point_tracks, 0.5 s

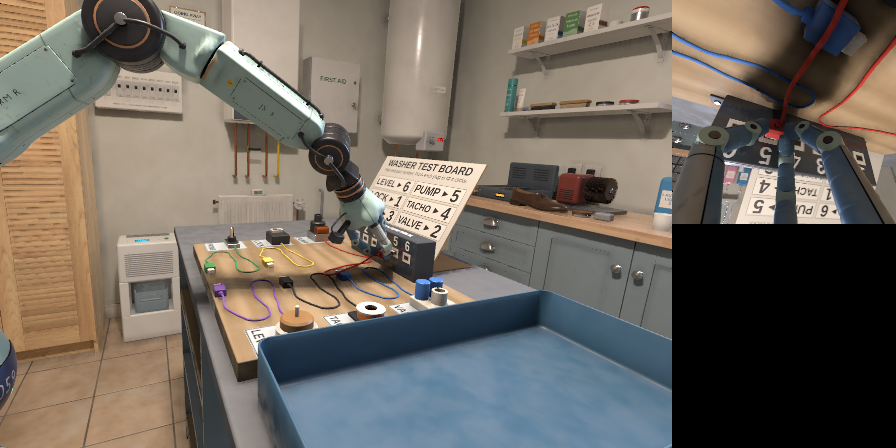R 94 51 800, 42 74 53, -38 -38 84, 10, tips 0 -26 146, 9 2 146, 0 4 144. Base. Camera 1116, 5 -98 -21
0: (357.4, 203.9, 0.736)
1: (382.4, 249.8, 0.787)
2: (375.7, 243.7, 0.812)
3: (0.000, -0.026, 0.146)
4: (0.009, 0.002, 0.146)
5: (0.000, 0.004, 0.144)
base: (0.000, 0.000, 0.000)

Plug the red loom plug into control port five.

0: (352.7, 201.8, 0.742)
1: (381.3, 251.0, 0.776)
2: (372.6, 241.3, 0.819)
3: (0.000, 0.003, 0.129)
4: (-0.027, -0.016, 0.112)
5: (0.028, -0.016, 0.113)
